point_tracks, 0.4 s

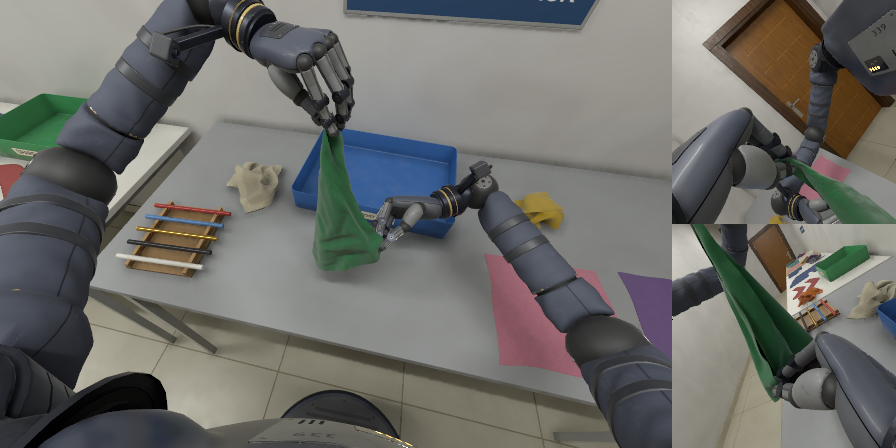R 88 34 517, -55 80 -23, -82 -48 31, 0, tips 14 43 125, 21 52 126, 4 49 126, -13 47 122, -28 49 109. L -6 -130 357, 51 71 49, -60 -12 79, 0, tips 14 -41 125, 21 -51 126, 4 -48 126, -13 -47 122, -27 -49 110. Base. Head 10 52. Camera 642, 0 -61 -79
0: (411.8, 192.2, 0.544)
1: (385.7, 243.7, 0.514)
2: (376.5, 238.5, 0.520)
3: (0.014, 0.043, 0.125)
4: (0.021, 0.052, 0.126)
5: (0.004, 0.049, 0.126)
6: (-0.013, 0.047, 0.122)
7: (-0.028, 0.049, 0.109)
10: (274.3, 27.3, 0.298)
11: (326.4, 125.3, 0.365)
12: (335.4, 122.7, 0.349)
13: (0.014, -0.041, 0.125)
14: (0.021, -0.051, 0.126)
15: (0.004, -0.048, 0.126)
16: (-0.013, -0.047, 0.122)
17: (-0.027, -0.049, 0.110)
base: (0.000, 0.000, 0.000)
head: (0.175, 0.909)

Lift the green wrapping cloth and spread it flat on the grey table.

0: (437.7, 185.3, 0.508)
1: (401.1, 238.1, 0.508)
2: (392.6, 231.6, 0.515)
3: (0.017, 0.064, 0.117)
4: (0.020, 0.038, 0.120)
5: (0.005, 0.042, 0.123)
10: (263.6, 39.4, 0.303)
11: (318.0, 128.4, 0.382)
12: (328.6, 124.8, 0.369)
13: (0.017, -0.061, 0.117)
14: (0.019, -0.038, 0.121)
15: (0.005, -0.044, 0.123)
17: (-0.027, -0.049, 0.109)
head: (0.177, 0.909)
